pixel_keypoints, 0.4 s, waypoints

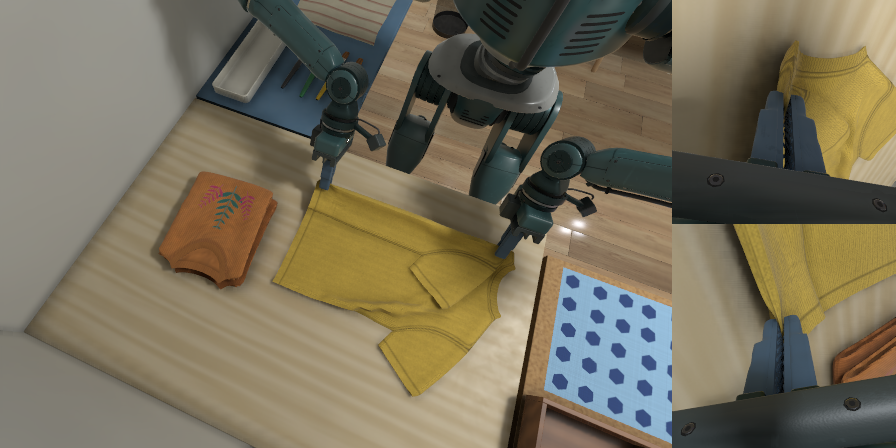R -21 -89 721, -20 74 64, -33 56 -76, 3. L 330 51 670, -19 75 63, -33 56 -76, 4. Base. Camera 684, 1 -38 -93

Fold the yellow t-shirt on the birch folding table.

R501359521492432518489437526 L696464525663537528663529521
